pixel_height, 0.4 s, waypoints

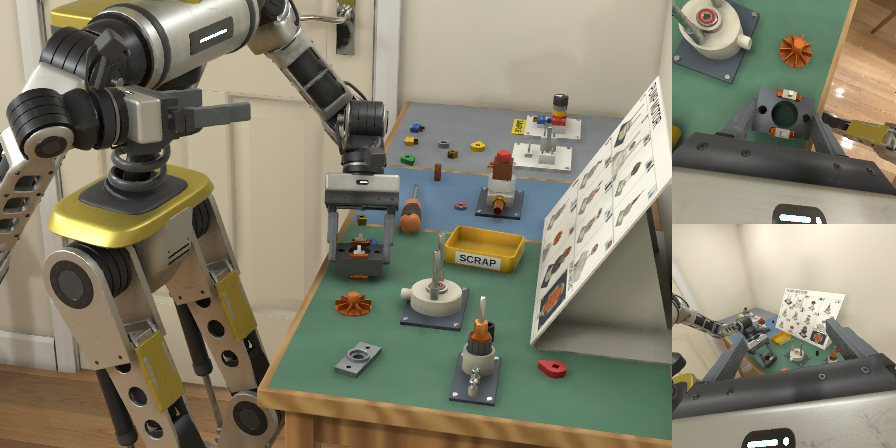R -138 405 1211, 83 7 55, 55 -13 -82, 110. L 43 722 1459, -4 82 -57, -100 0 7, 70. Base. Camera 753, 0 42 91, 100 -1 0

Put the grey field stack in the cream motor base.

R214103349 L358227077499486500490 B500500500
